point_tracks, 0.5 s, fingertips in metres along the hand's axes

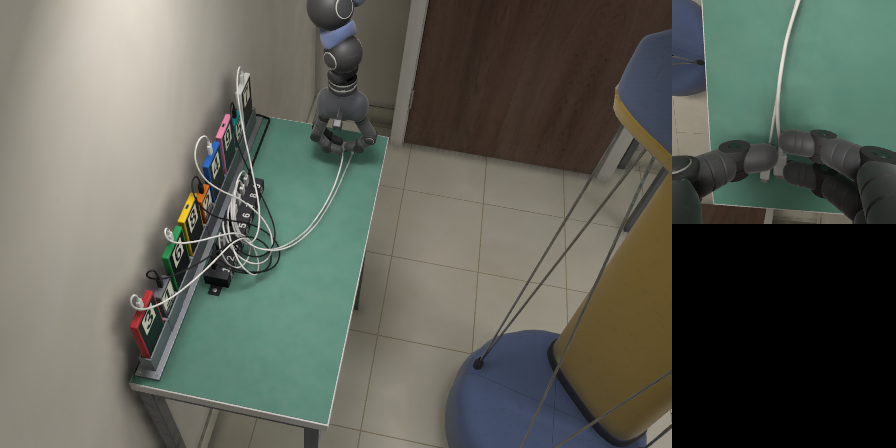R 14 -172 1448, 0 62 79, -98 -16 13, 2, tips 0 -17 159, 15 5 159, -15 10 161. Base. Camera 1889, 4 -61 -79
0: (341.5, 107.7, 1.354)
1: (345.8, 148.3, 1.447)
2: (336.5, 146.9, 1.450)
3 thumb: (0.000, -0.017, 0.159)
4 index: (0.015, 0.005, 0.159)
5 middle: (-0.015, 0.010, 0.161)
base: (0.000, 0.000, 0.000)

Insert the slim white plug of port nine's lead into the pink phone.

0: (343.8, 86.2, 1.321)
1: (336.0, 133.7, 1.402)
2: (327.5, 130.8, 1.403)
3 thumb: (0.000, -0.011, 0.155)
4 index: (0.015, 0.001, 0.157)
5 middle: (-0.015, 0.003, 0.158)
